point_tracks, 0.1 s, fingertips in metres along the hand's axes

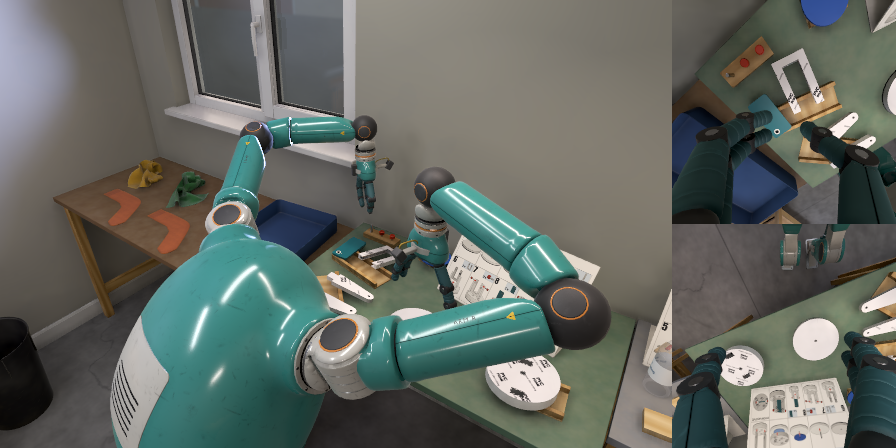R 177 135 920, 2 85 52, -56 -42 71, 126, tips 0 -75 146, 12 74 147, -12 74 147. L 95 -58 1367, 7 88 47, 20 45 -87, 30, tips 0 27 145, 12 -21 146, -12 -21 146. Base. Camera 855, -2 -85 -52
0: (427.9, 240.5, 0.857)
1: (449.2, 310.1, 0.868)
2: (398.6, 271.7, 0.972)
3 thumb: (0.000, -0.075, 0.146)
4 index: (0.012, 0.074, 0.147)
5 middle: (-0.012, 0.074, 0.147)
10: (364.9, 166.3, 1.310)
11: (368.8, 207.2, 1.345)
12: (364.4, 200.2, 1.389)
13 thumb: (0.000, 0.027, 0.145)
14 index: (0.012, -0.021, 0.146)
15 middle: (-0.012, -0.021, 0.146)
base: (0.000, 0.000, 0.000)

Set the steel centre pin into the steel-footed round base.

0: (427.9, 240.4, 0.857)
1: (449.2, 310.0, 0.868)
2: (398.6, 271.7, 0.971)
10: (365.4, 167.7, 1.333)
11: (368.6, 207.5, 1.371)
12: (365.5, 201.3, 1.410)
13 thumb: (0.000, 0.023, 0.146)
14 index: (0.012, -0.020, 0.146)
15 middle: (-0.012, -0.020, 0.146)
